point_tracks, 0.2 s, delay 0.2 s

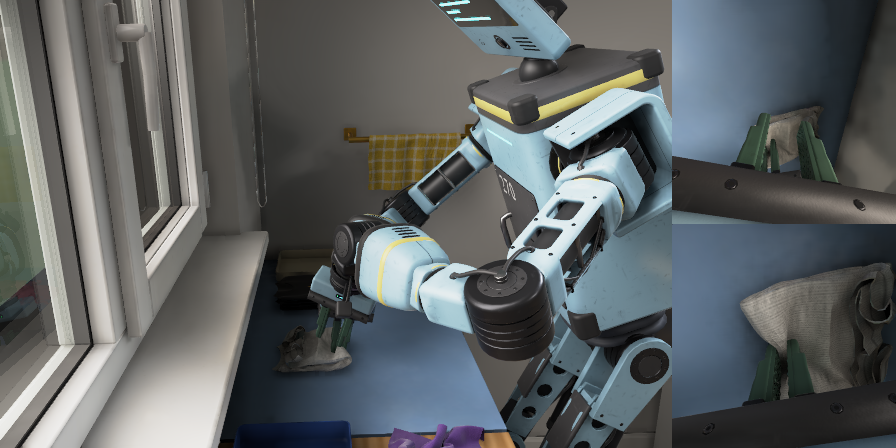R 6 255 1300, -17 94 29, -98 -14 -11, 9. L -8 198 1122, -23 81 54, -91 -38 17, 30. Base. Camera 1416, -3 -95 -30
0: (347.6, 292.7, 1.265)
1: (344.5, 346.0, 1.301)
2: (331.0, 344.4, 1.298)
10: (346.6, 282.7, 1.058)
11: (317.8, 327.6, 1.127)
12: (342.9, 338.8, 1.118)
base: (0.000, 0.000, 0.000)

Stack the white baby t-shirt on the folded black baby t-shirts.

0: (342.9, 275.7, 1.254)
1: (338.9, 329.5, 1.291)
2: (326.0, 327.8, 1.288)
10: (346.4, 282.7, 1.057)
11: (317.5, 327.5, 1.127)
12: (343.0, 338.8, 1.118)
